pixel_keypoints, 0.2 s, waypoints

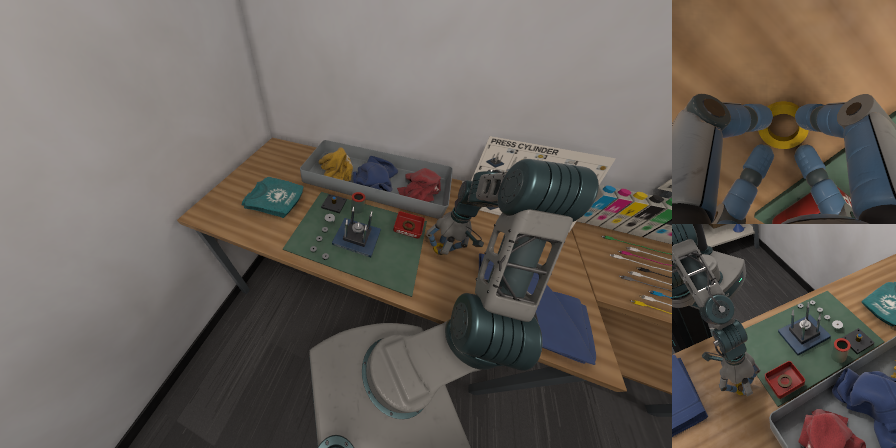R 404 80 852, 0 65 76, -92 -30 25, 36, tips 0 -27 158, 27 0 158, 0 28 158, -27 0 157. Base. Camera 733, 0 -65 -76

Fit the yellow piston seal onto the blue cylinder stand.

R616502507613536505595527508t500500500i500500500m500500500r500500500 B500500500
